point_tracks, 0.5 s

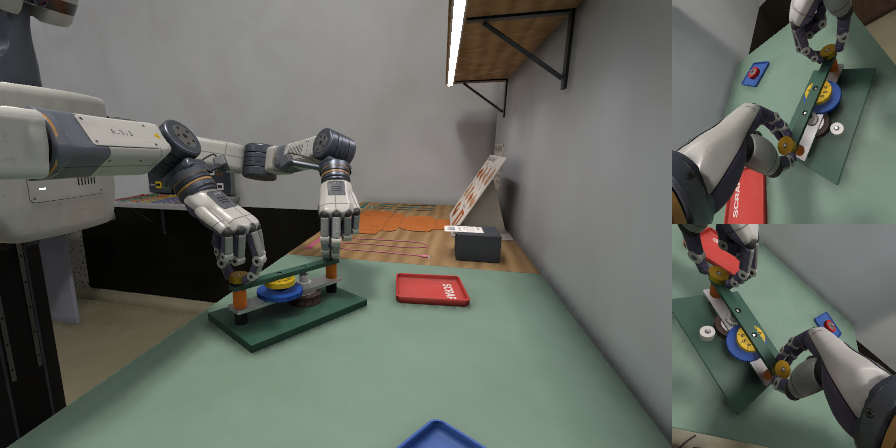R -157 79 604, 0 98 21, 94 7 -35, 22, tips 16 29 124, 23 65 126, 6 67 126, -10 40 63, -21 39 57. L -11 52 735, 0 98 21, -7 -21 98, 26, tips 15 -27 124, 24 -66 125, 7 -69 125, -10 -40 66, -21 -39 59. Base. Camera 1121, 0 -98 -20
0: (233.5, 198.2, 0.580)
1: (226.9, 270.4, 0.612)
2: (248.9, 273.4, 0.597)
3: (0.016, 0.029, 0.124)
4: (0.023, 0.065, 0.126)
5: (0.006, 0.067, 0.126)
6: (-0.010, 0.040, 0.063)
7: (-0.021, 0.039, 0.057)
10: (328.9, 188.5, 0.710)
11: (328.7, 246.3, 0.757)
12: (329.9, 252.8, 0.713)
13: (0.015, -0.027, 0.124)
14: (0.024, -0.066, 0.125)
15: (0.007, -0.069, 0.125)
16: (-0.010, -0.040, 0.066)
17: (-0.021, -0.039, 0.059)
base: (0.000, 0.000, 0.000)

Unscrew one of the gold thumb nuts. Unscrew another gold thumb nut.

0: (232.1, 198.5, 0.579)
1: (227.9, 273.7, 0.597)
2: (244.4, 270.8, 0.610)
3: (0.015, 0.045, 0.119)
4: (0.022, 0.056, 0.123)
5: (0.006, 0.058, 0.123)
6: (-0.010, 0.041, 0.057)
7: (-0.021, 0.040, 0.053)
10: (329.3, 188.1, 0.709)
11: (323.4, 248.1, 0.741)
12: (335.6, 250.3, 0.725)
13: (0.016, -0.042, 0.120)
14: (0.023, -0.058, 0.122)
15: (0.006, -0.062, 0.122)
16: (-0.010, -0.040, 0.059)
17: (-0.020, -0.040, 0.055)
